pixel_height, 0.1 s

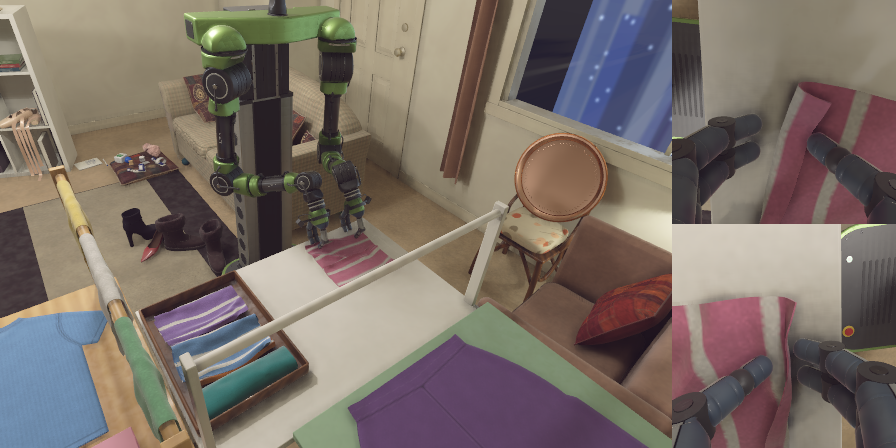R -21 985 1214, -1 100 2, -57 -2 82, 17, tips 0 -17 146, 12 16 147, -12 17 147. L 109 984 1289, 0 100 1, 61 1 -79, 34, tips 0 26 145, 12 -25 146, -12 -25 146. Base. Camera 1004, 3 59 80, 100 -5 0

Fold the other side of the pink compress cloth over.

R317241018500500500490t500505500i500494500m500495500 L351230020500500500492t500496500i500505500m500504500 B500500500
